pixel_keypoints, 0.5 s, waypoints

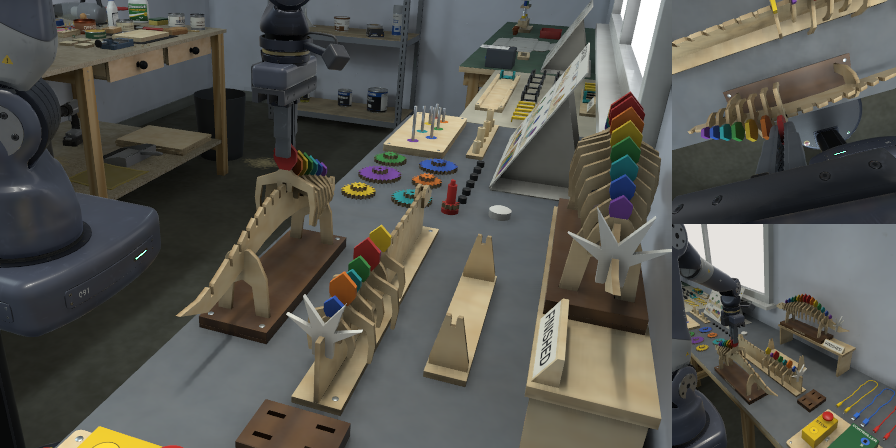R -71 -108 901, -4 91 41, -34 38 -86, 5. Base. Camera 491, 4 -91 -42

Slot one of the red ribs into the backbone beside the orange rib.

R449274508451399505446404510 B500500500
